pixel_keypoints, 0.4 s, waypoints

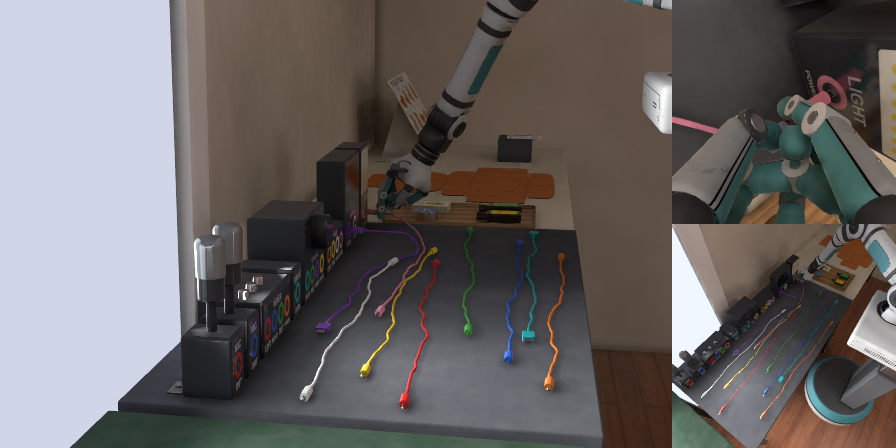R 112 -24 2358, -51 80 31, -3 -37 93, 15, tips 0 15 124, 7 -5 149, 4 11 149, 16 -11 101, 22 8 79. Base. Camera 519, 0 -98 -21

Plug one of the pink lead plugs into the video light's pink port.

R577418500549488498548478502t500512477i500510496m505490497r496495492l498498515 B500500500
